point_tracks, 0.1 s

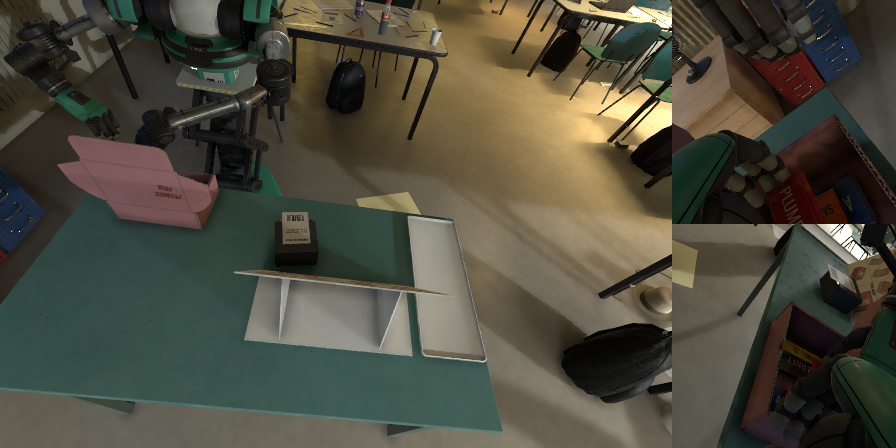R -666 -261 886, -13 61 78, 96 27 -5, 10, tips 15 34 125, 21 60 125, 4 59 125, -12 61 121, -28 62 109. L -548 -134 874, -12 60 79, 99 11 7, 55, tips 16 -13 125, 21 -83 126, 4 -83 125, -13 -77 122, -27 -79 109. Base. Camera 1557, 13 -61 -78
0: (86.4, 95.0, 0.793)
1: (102.6, 132.4, 0.887)
2: (112.1, 135.0, 0.885)
3: (0.015, 0.034, 0.125)
4: (0.021, 0.060, 0.125)
5: (0.004, 0.059, 0.125)
6: (-0.012, 0.061, 0.121)
7: (-0.028, 0.062, 0.109)
10: (128.0, 142.6, 0.779)
11: (158.7, 178.0, 0.876)
12: (131.7, 174.9, 0.871)
13: (0.016, -0.013, 0.125)
14: (0.021, -0.083, 0.126)
15: (0.004, -0.083, 0.125)
16: (-0.013, -0.077, 0.122)
17: (-0.027, -0.079, 0.109)
base: (0.000, 0.000, 0.000)

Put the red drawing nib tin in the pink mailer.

0: (86.7, 94.8, 0.793)
1: (102.9, 132.3, 0.887)
2: (112.3, 134.8, 0.885)
7: (-0.028, 0.063, 0.109)
10: (128.2, 153.9, 0.801)
11: (155.1, 187.3, 0.896)
12: (134.3, 184.6, 0.893)
13: (0.017, -0.032, 0.122)
14: (0.020, -0.071, 0.125)
15: (0.004, -0.076, 0.124)
16: (-0.013, -0.078, 0.122)
17: (-0.027, -0.080, 0.109)
